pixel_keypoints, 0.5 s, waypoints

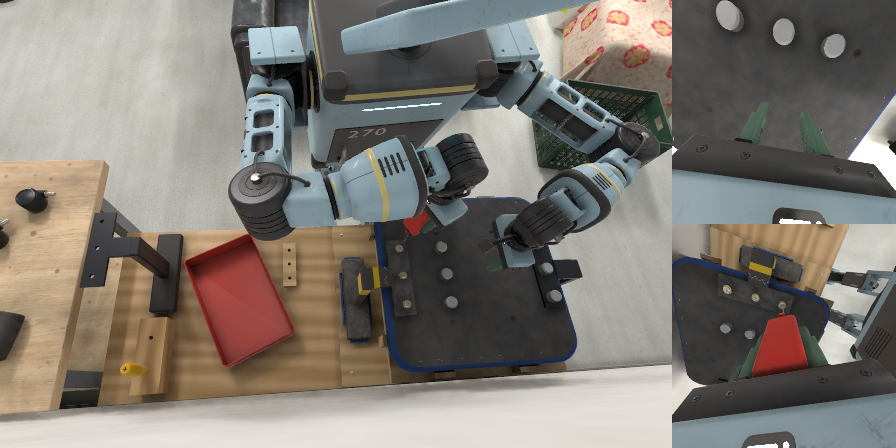R 176 -13 762, -8 40 92, -54 -79 29, 42. L 370 78 870, -8 41 91, -6 -91 40, 44. Base. Camera 1836, 7 -40 -91

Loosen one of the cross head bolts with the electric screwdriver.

R600449498589505500574476497 L679520499649529499655567500 B499499500
